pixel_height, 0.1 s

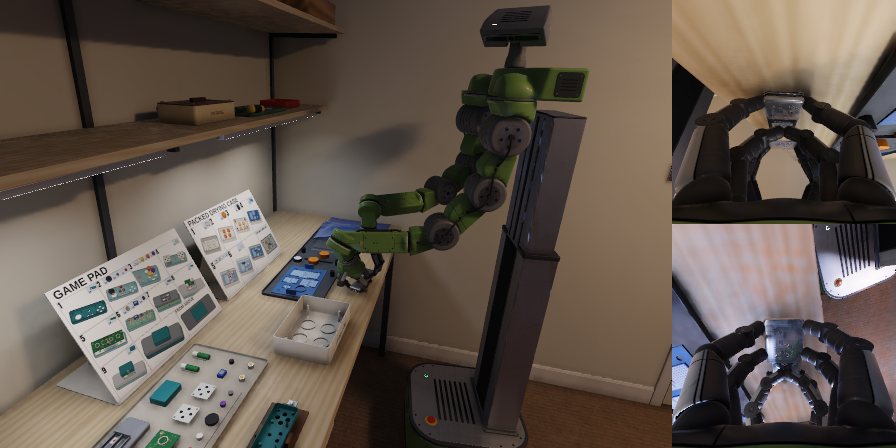R 136 688 1332, 1 100 1, 87 0 -50, 40, tips 18 -28 146, 18 28 146, -18 28 146, -18 -28 146. L 100 705 1269, 26 84 47, -87 0 49, 39, tips 18 27 147, 18 -28 146, -18 -6 141, -18 7 141. Base. Camera 730, 1 35 94, 100 -3 0

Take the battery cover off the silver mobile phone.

R365270042500502500485t500513496i500481495m500482494r500519494 L356282025500500500485t500482494i500525492m500504498r500496498 B500500500
